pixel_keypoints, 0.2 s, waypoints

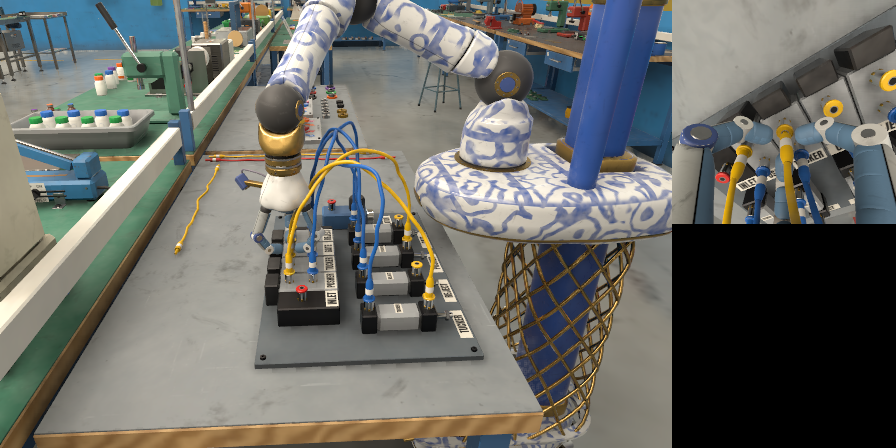R -84 45 871, 2 89 45, 84 -26 48, 26, tips 0 -21 133, 18 11 133, -19 11 133. Base. Camera 1309, -1 -89 -45

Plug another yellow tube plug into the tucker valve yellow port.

R451438498445535501463526496t500504500i496497500m503497500 B500500500
